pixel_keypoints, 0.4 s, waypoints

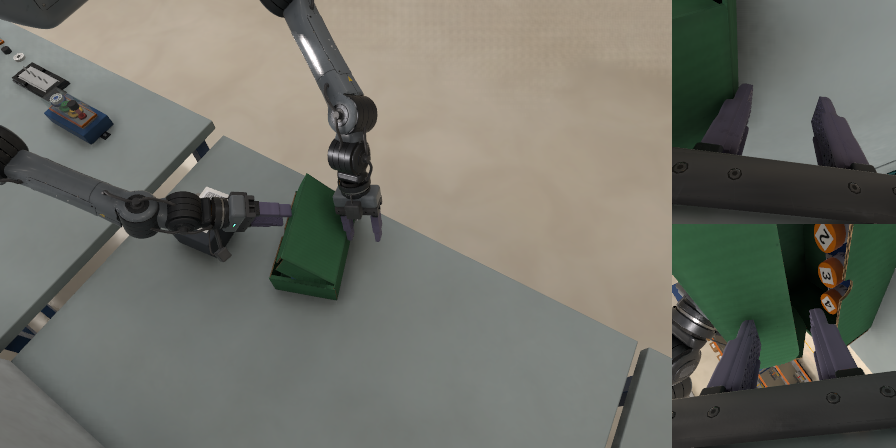R -122 -19 933, 89 2 46, -43 35 83, 47. L 65 22 961, 19 77 61, 94 4 -33, 55. Base. Camera 932, -7 -48 -87

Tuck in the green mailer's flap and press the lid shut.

R392478489449482517435493504 L518451503544514501510512504 B500500500
